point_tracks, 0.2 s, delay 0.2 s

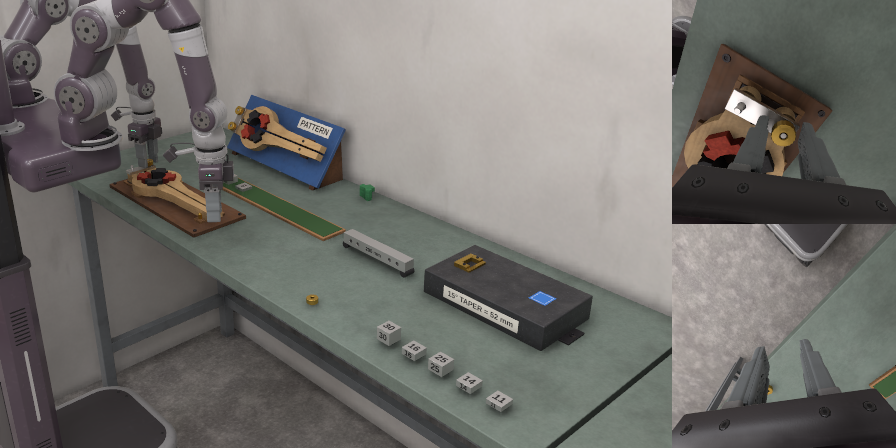R -267 -27 1794, -1 90 44, -8 -44 89, 38. L -554 -187 2404, -1 90 44, 46 -39 80, 37. Base. Camera 961, 0 -90 -44
0: (210.2, 159.9, 1.741)
1: (212.7, 216.5, 1.768)
2: (214.1, 205.2, 1.820)
10: (143.1, 120.7, 2.351)
11: (153.2, 156.4, 2.427)
12: (140.8, 162.7, 2.381)
base: (0.000, 0.000, 0.000)

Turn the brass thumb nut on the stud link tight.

0: (210.3, 160.0, 1.741)
1: (212.7, 216.5, 1.768)
2: (214.2, 205.2, 1.820)
10: (143.2, 120.6, 2.351)
11: (149.3, 158.3, 2.412)
12: (145.0, 160.5, 2.396)
